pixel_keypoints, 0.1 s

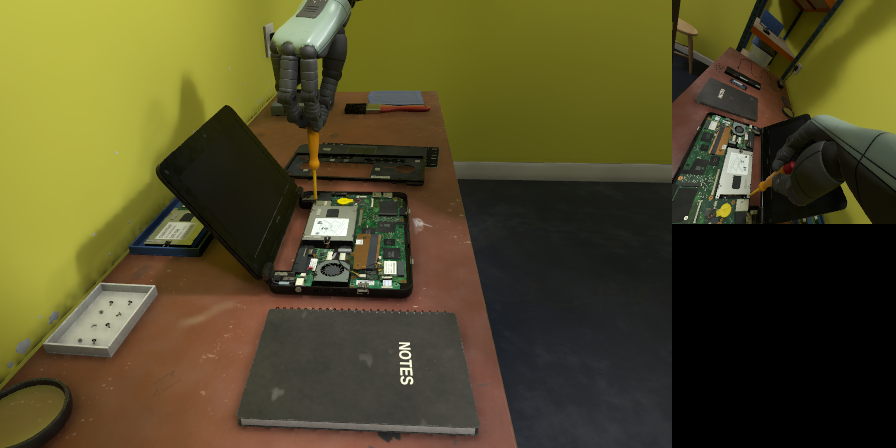R -31 -155 687, -4 89 45, -55 36 -75, 4, tips 21 45 148, 31 66 150, 8 69 149, -14 52 67. Camera 359, -4 -87 -49

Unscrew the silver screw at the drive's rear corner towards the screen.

R477206505480337501475342504t501517494i498491497m500491496r500500500
